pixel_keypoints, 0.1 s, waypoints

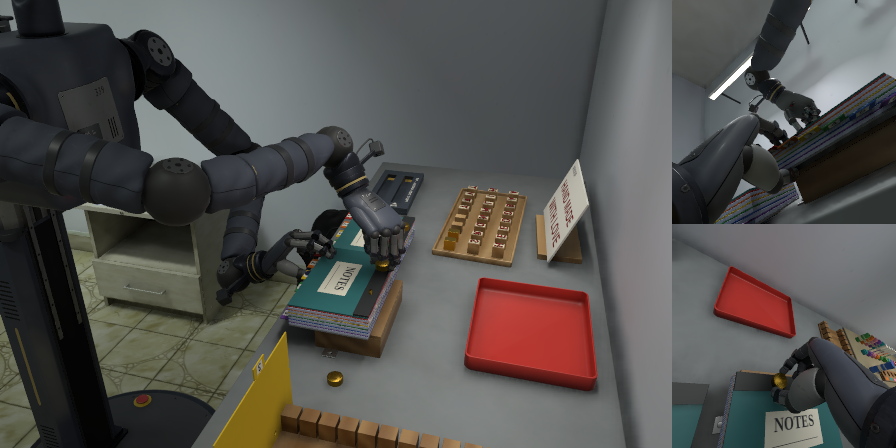R 84 66 1070, 1 89 45, 74 29 -61, 11, tips 15 28 124, 15 65 125, 6 44 74, -10 40 66, -21 39 60. L -18 76 1149, 94 27 -20, -15 86 48, 34, tips 15 -21 124, 23 -71 125, 6 -71 125, -11 -43 55, -22 -42 51. Base. Camera 1433, -2 -89 -45

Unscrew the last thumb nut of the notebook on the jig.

R546463500540554491550554509t501517495i502484495m500500495r500500495l501501496 L433529498488570497492544502t505452478i498523493m499520492r501500499l501500500 B500500500
